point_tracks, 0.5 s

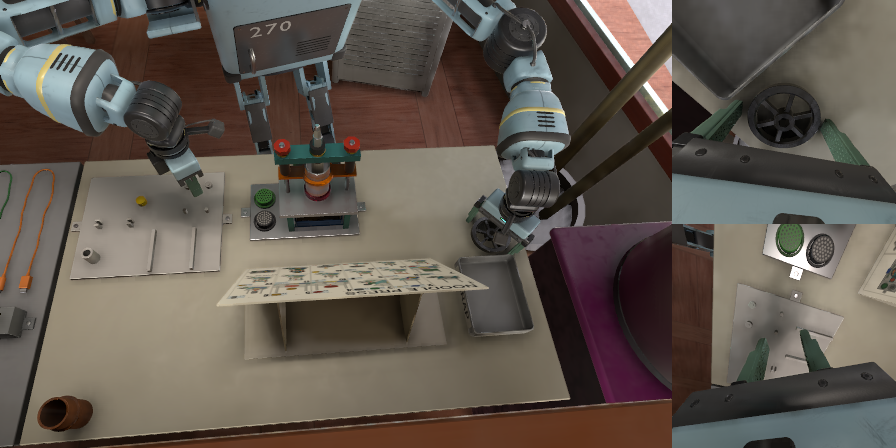R -298 -88 836, -4 44 90, 57 75 -34, 44. L 366 24 963, -4 44 90, -70 -65 29, 110. Base. Camera 866, 4 -44 -90
0: (170.6, 144.4, 0.729)
1: (182.7, 169.2, 0.847)
2: (196.7, 191.5, 0.825)
10: (512.2, 209.3, 0.855)
11: (468.5, 215.3, 0.982)
12: (513.3, 251.6, 0.945)
base: (0.000, 0.000, 0.000)

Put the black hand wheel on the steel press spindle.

0: (170.6, 144.4, 0.729)
1: (182.7, 169.1, 0.847)
2: (196.7, 191.5, 0.826)
10: (512.2, 209.3, 0.855)
11: (473.5, 219.4, 0.977)
12: (507.9, 247.1, 0.949)
